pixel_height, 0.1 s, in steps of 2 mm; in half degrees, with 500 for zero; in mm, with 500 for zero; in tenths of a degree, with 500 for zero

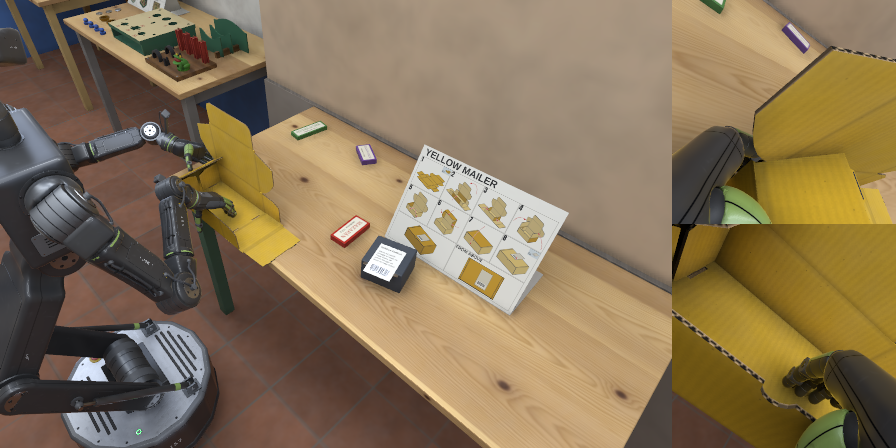R -386 992 1064, 2 100 1, 67 -2 74, 92, tips 15 -6 124, 21 100 125, 4 100 125, -13 100 122, -28 100 105. L -428 918 1244, 54 25 -80, -74 -30 -60, 96, tips 15 13 123, 21 -104 125, 4 -106 125, -12 -107 121, -28 -105 102. Base. Camera 1808, 0 69 72, 100 0 0

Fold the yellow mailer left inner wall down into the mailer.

R213222402496500504499t500500500i500500500m500498502r500499500l500501500 L207167443505493497500t500499501i500497499m501500500r500502501l499501501 B500500500
